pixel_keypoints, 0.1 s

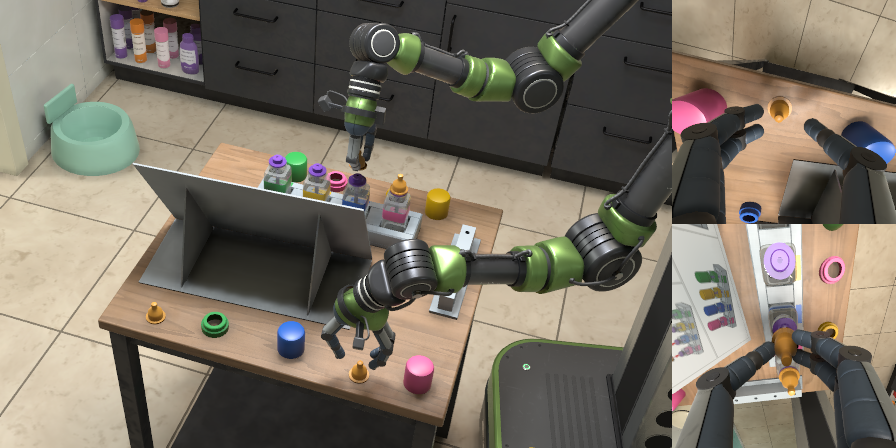R 44 -128 1795, -2 70 72, 30 -68 67, 16, tips 0 -17 145, 12 17 146, -12 16 146. L 37 225 1587, -4 74 67, -98 -15 10, 42, tips 0 30 145, 12 -29 147, -12 -29 146. Base. Camera 1299, 4 -74 -68

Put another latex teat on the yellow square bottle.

R524329500520406503523396497t500507498i500493498m500495498 L524622500502688500539697500i500500500m500500500 B500500500
